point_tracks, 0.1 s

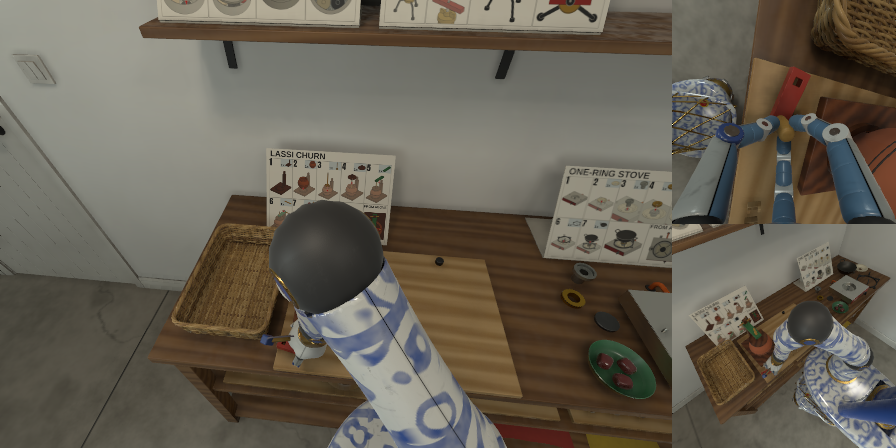R -78 298 773, -19 50 85, 38 -76 53, 14, tips 0 -14 147, 13 8 147, -14 8 148. Base. Camera 826, 0 -70 -71
0: (309.3, 334.6, 0.672)
1: (300.2, 351.1, 0.764)
2: (306.3, 337.6, 0.782)
3: (0.000, -0.014, 0.147)
4: (0.013, 0.008, 0.147)
5: (-0.014, 0.008, 0.148)
base: (0.000, 0.000, 0.000)

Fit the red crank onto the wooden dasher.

0: (309.8, 330.1, 0.661)
1: (301.8, 344.5, 0.757)
2: (305.5, 336.6, 0.768)
3: (0.000, -0.005, 0.142)
4: (-0.001, 0.002, 0.140)
5: (0.001, -0.001, 0.139)
